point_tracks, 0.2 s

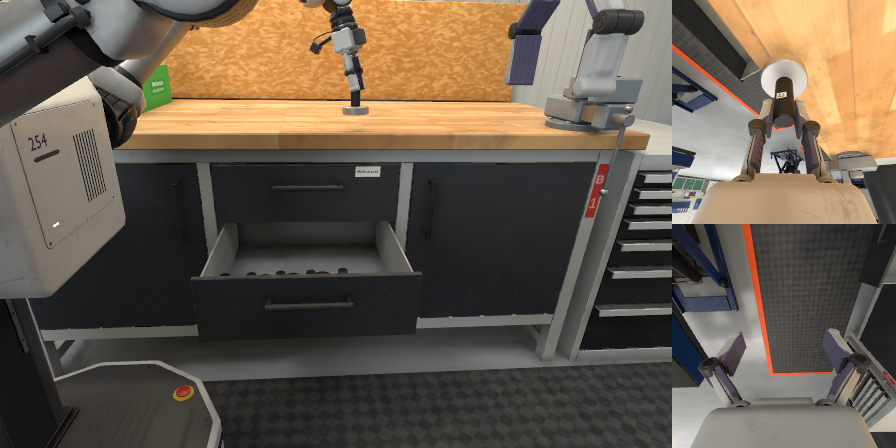R 183 -115 339, -2 92 40, -7 -40 92, 96. L 55 -369 1048, 25 93 26, 45 -35 82, 25. Camera 627, 2 -92 -40
0: (586.3, -82.1, 0.292)
1: (593.6, 96.2, 0.286)
2: (515.2, 84.1, 0.392)
10: (345.0, 35.8, 1.017)
11: (359.3, 83.2, 1.067)
12: (352.4, 84.2, 1.030)

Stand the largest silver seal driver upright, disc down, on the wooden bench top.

0: (586.7, -82.0, 0.291)
1: (593.7, 96.5, 0.286)
2: (515.2, 84.2, 0.392)
10: (342.2, 42.5, 1.061)
11: (354.2, 88.0, 1.101)
12: (351.2, 88.6, 1.085)
